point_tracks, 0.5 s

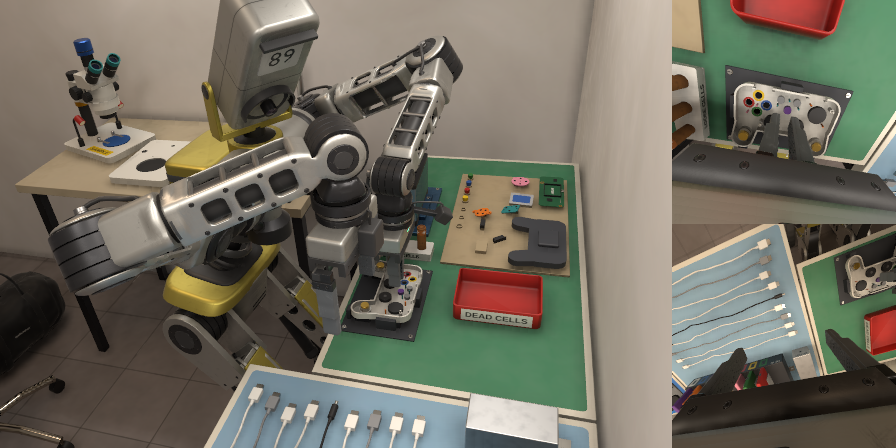R 18 90 760, 9 83 54, 39 -53 75, 110. L 111 96 1084, 9 83 54, -33 54 -78, 13. Base. Camera 738, -9 -83 -54
0: (341.5, 214.2, 0.695)
1: (329.3, 326.2, 0.712)
2: (367.0, 263.2, 0.809)
10: (393.0, 220.6, 1.019)
11: (393.0, 280.9, 1.071)
12: (397.5, 269.8, 1.097)
base: (0.000, 0.000, 0.000)

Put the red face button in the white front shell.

0: (341.3, 214.2, 0.695)
1: (329.1, 326.3, 0.711)
2: (366.8, 263.2, 0.809)
10: (415.4, 173.0, 1.062)
11: (413.7, 234.7, 1.111)
12: (418.7, 222.2, 1.145)
